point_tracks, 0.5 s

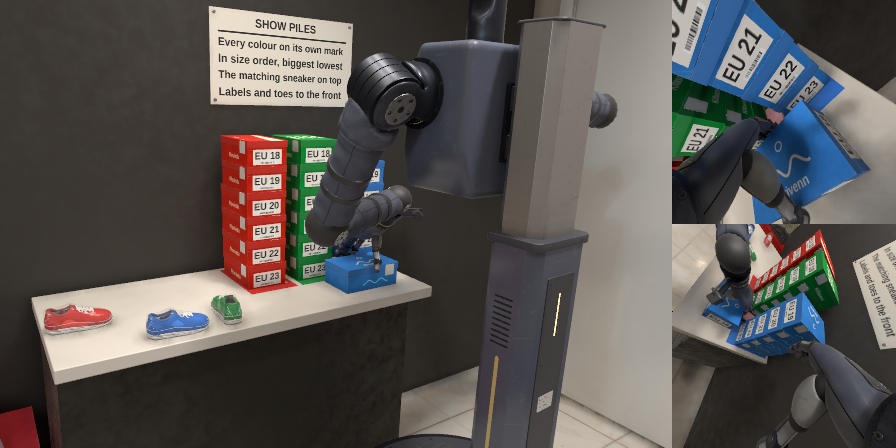R 296 -188 1618, -7 81 58, -98 6 -19, 96, tips 15 -25 116, 21 118 116, 4 120 117, -12 120 113, -28 115 94. L 70 113 1494, -21 98 3, 58 15 -80, 96, tips 14 21 118, 20 -113 121, 4 -109 124, -12 -110 120, -29 -108 100. Base. Camera 508, 4 -97 -23
0: (440.7, 123.5, 1.549)
1: (451.7, 159.6, 1.629)
2: (415.2, 161.0, 1.607)
3: (0.015, -0.025, 0.116)
4: (0.021, 0.118, 0.116)
5: (0.004, 0.120, 0.117)
6: (-0.012, 0.120, 0.113)
7: (-0.028, 0.115, 0.094)
10: (369.5, 221.6, 1.490)
11: (373.5, 268.5, 1.447)
12: (347.7, 259.7, 1.540)
13: (0.014, 0.021, 0.118)
14: (0.020, -0.113, 0.121)
15: (0.004, -0.109, 0.124)
16: (-0.012, -0.110, 0.120)
17: (-0.029, -0.108, 0.100)
base: (0.000, 0.000, 0.000)

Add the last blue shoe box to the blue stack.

0: (440.7, 123.6, 1.549)
1: (451.7, 159.7, 1.630)
2: (415.2, 161.0, 1.608)
3: (0.014, -0.025, 0.116)
4: (0.021, 0.118, 0.117)
5: (0.004, 0.119, 0.118)
6: (-0.012, 0.119, 0.114)
7: (-0.028, 0.116, 0.093)
10: (369.6, 222.5, 1.490)
11: (373.7, 269.4, 1.446)
12: (347.9, 260.7, 1.539)
13: (0.015, 0.007, 0.122)
14: (0.021, -0.105, 0.124)
15: (0.004, -0.104, 0.125)
16: (-0.013, -0.105, 0.122)
17: (-0.028, -0.103, 0.103)
